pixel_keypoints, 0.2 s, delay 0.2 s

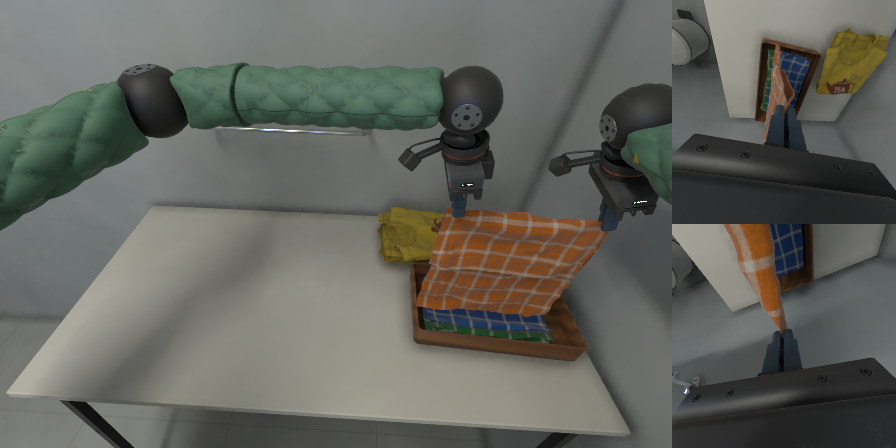R 476 -4 591, 33 66 68, 12 -74 66, 3. L 221 -28 609, 20 67 72, 12 -74 66, 3. Base. Camera 745, 2 -77 -64

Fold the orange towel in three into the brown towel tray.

R810420499793508494786490501 L647398501638471503641487497
